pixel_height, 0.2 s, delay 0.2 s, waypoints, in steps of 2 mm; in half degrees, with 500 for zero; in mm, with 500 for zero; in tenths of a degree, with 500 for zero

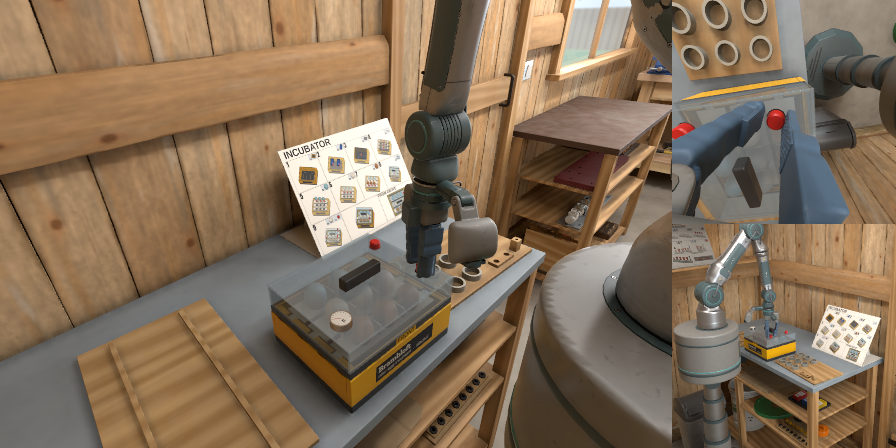R 142 426 582, -2 100 -3, 27 -2 -96, 25. Base. Camera 1420, -2 49 87, 100 5 0

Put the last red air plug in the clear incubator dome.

R424266499500500500504 B500500500
